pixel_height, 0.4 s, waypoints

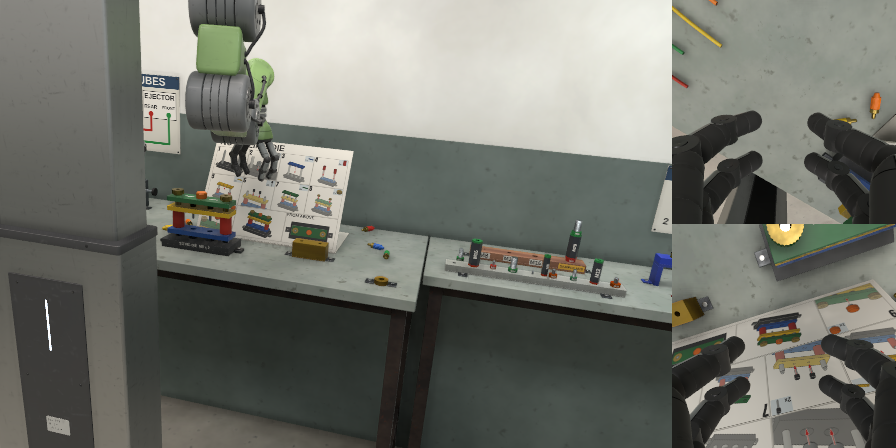R -202 306 1404, 0 100 0, -87 0 48, 59, tips 19 -38 147, 18 37 147, -18 37 146, -18 -37 147. L -570 313 1448, 0 100 0, 92 0 39, 35, tips 18 25 146, 18 -25 146, -18 -26 147, -18 25 146. Base. Camera 499, 2 30 96, 100 -7 0

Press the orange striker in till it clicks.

done
